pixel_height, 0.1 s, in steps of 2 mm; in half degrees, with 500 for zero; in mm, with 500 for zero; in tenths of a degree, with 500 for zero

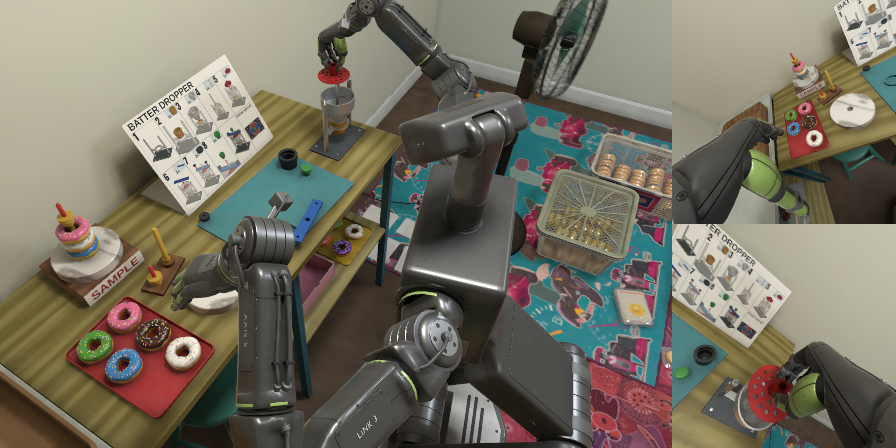R -19 718 1249, 1 100 0, -86 1 51, 16, tips 15 30 125, 21 62 126, 4 60 125, -12 54 122, -27 56 110. L -194 676 453, 0 100 0, 95 0 -30, 96, tips 15 12 123, 21 -106 124, 4 -106 125, -13 -107 122, -28 -104 102. Base. Camera 1791, -1 74 67, 100 1 0

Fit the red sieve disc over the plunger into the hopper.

R336063534500500500486t501512497i500490497m500498499r500500500l500500500
